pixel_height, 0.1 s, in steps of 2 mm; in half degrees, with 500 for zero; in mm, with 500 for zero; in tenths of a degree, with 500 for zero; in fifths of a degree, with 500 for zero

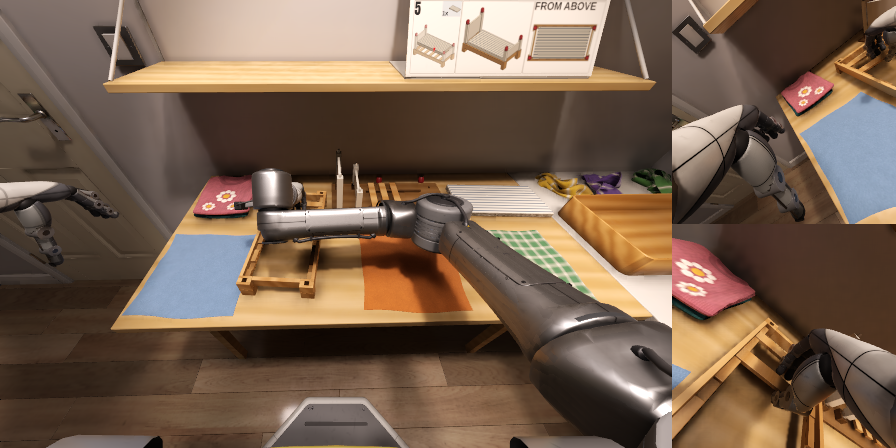R -124 457 493, 8 99 13, 0 -13 99, 26, tips 15 30 134, 25 71 135, 6 72 136, -12 72 132. L -492 328 297, 0 100 0, 0 0 -100, 104, tips 9 10 133, 25 -112 135, 6 -113 135, -11 -113 131. Base. Head 0 45. Camera 1288, 0 71 70, 100 0 0

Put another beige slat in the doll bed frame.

R293213417500500500501t500500500i500500500m500500500r500500500 L085233480500500500500 B500500500
